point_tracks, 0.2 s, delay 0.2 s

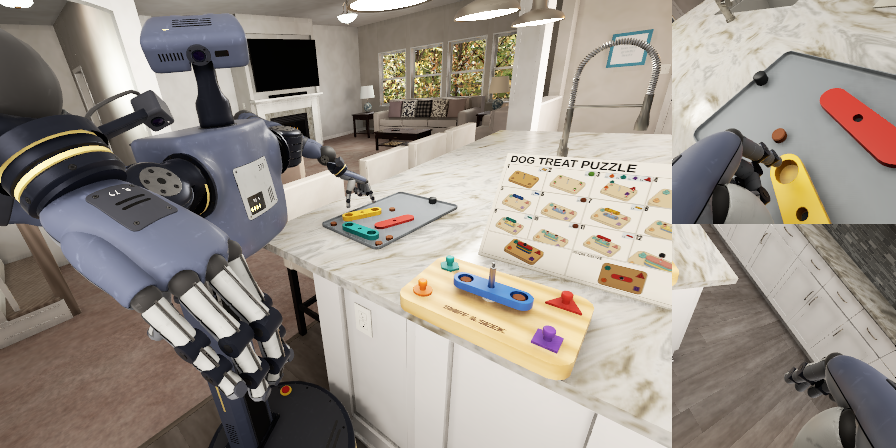R -97 92 254, 9 91 40, 94 6 -35, 96, tips 15 -12 123, 21 106 124, 4 106 125, -13 107 122, -28 104 102. L 97 -84 1246, 15 97 21, -95 20 -23, 62, tips 15 5 124, 15 -99 126, 7 -43 74, -10 -40 66, -22 -40 59. Base. Camera 1409, -9 -91 -40
0: (165.8, 195.5, 0.206)
1: (157.6, 326.5, 0.274)
2: (276.0, 353.4, 0.234)
3: (0.015, -0.012, 0.123)
4: (0.021, 0.106, 0.124)
5: (0.004, 0.106, 0.125)
6: (-0.013, 0.107, 0.122)
7: (-0.028, 0.104, 0.102)
10: (355.8, 170.4, 1.221)
11: (350.2, 203.3, 1.237)
12: (369.8, 199.4, 1.256)
13: (0.015, 0.005, 0.124)
14: (0.015, -0.099, 0.126)
15: (0.007, -0.043, 0.074)
16: (-0.010, -0.040, 0.066)
17: (-0.022, -0.040, 0.059)
base: (0.000, 0.000, 0.000)

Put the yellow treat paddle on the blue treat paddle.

0: (166.0, 195.6, 0.206)
1: (157.7, 326.5, 0.274)
2: (276.1, 353.5, 0.234)
10: (356.4, 176.7, 1.230)
11: (350.8, 209.2, 1.246)
12: (370.2, 205.3, 1.265)
13: (0.015, 0.005, 0.125)
17: (-0.021, -0.040, 0.059)
